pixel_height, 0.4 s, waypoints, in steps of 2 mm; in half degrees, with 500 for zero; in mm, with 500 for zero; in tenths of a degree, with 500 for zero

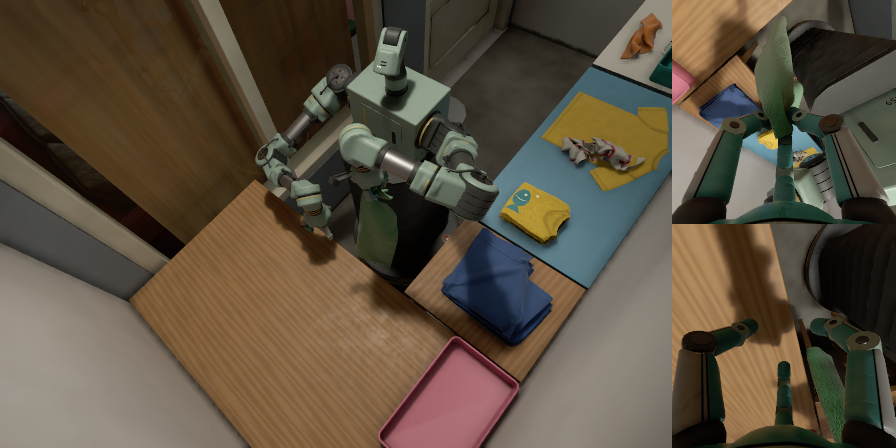R -263 1316 667, 0 100 1, 100 0 5, 67, tips 0 -42 147, 36 21 147, -36 21 147. L -51 981 608, 10 99 10, -69 0 73, 4, tips 0 10 147, 4 -11 143, -8 -3 147. Base. Camera 2204, -14 88 45, 99 16 0

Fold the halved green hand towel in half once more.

R322227444500501499501t500500500i500500500m500500500 L374198584496497504525t500472481i479521479m534518469 B500500500
